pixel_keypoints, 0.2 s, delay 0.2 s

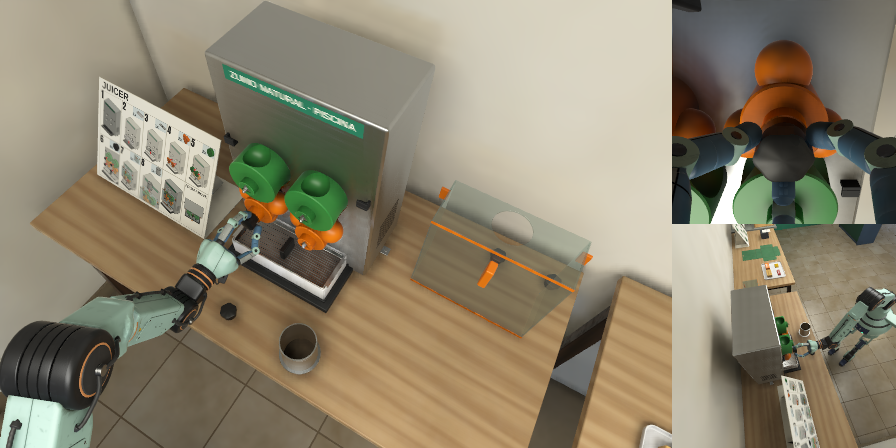R -206 -3 1056, 51 -71 48, -73 -66 -20, 37, tips 0 -27 147, 23 13 147, -23 13 146. Base. Camera 1095, 2 -53 -84

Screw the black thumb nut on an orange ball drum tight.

R379554499417504501405488498t500524488i472483481m527485483 B500500500
